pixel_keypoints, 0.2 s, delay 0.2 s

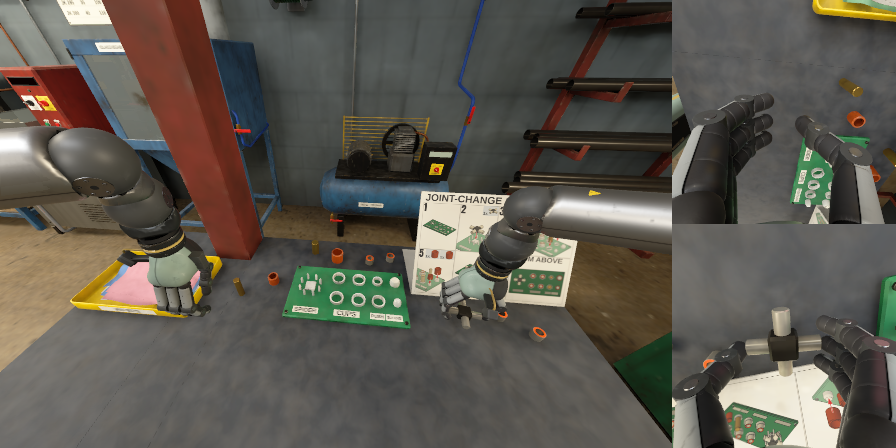R 322 215 558, 0 79 61, -96 -17 21, 75, tips 0 -47 145, 23 40 146, 0 45 147, -23 39 147. L -283 153 465, 0 79 61, 9 -61 79, 23, tips 0 21 145, 23 -19 146, 0 -19 146, -23 -19 146. Base. Head 6 37. Camera 560, 0 -79 -61

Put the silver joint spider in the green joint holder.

R647577493644630497610618491t500503500i500499500m500494500r500499500 L339548500371593505357624495t500500500i500501500m500500500r500500500 B500500500
